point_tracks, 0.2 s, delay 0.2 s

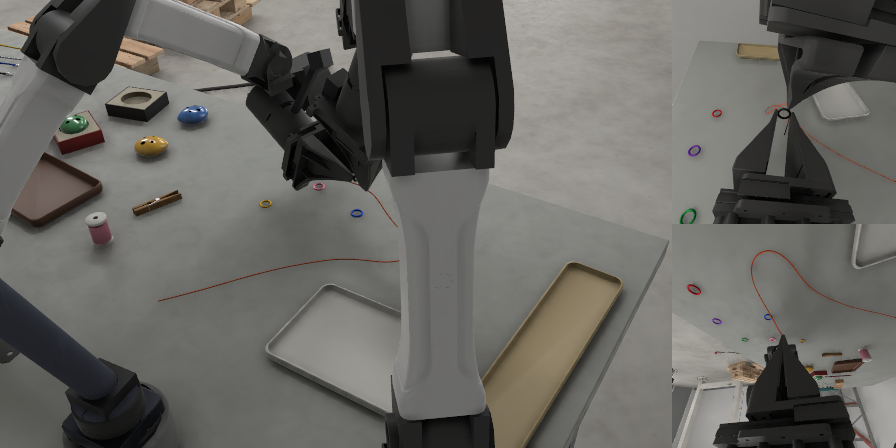R 37 -51 849, -24 54 81, -67 51 -54, 0. L 21 -69 872, 61 72 -33, -77 45 -46, 17. Camera 576, -5 -79 -61
0: (394.8, 117.9, 0.752)
1: (370.1, 178.0, 0.855)
2: (359.8, 185.7, 0.844)
10: (295.8, 106.5, 0.912)
11: (340.5, 174.8, 0.864)
12: (362.5, 162.8, 0.881)

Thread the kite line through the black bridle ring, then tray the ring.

0: (407.6, 121.5, 0.726)
1: (380.1, 182.0, 0.829)
2: (369.6, 190.1, 0.819)
10: (295.9, 106.5, 0.911)
11: (341.2, 174.5, 0.864)
12: (362.0, 163.2, 0.880)
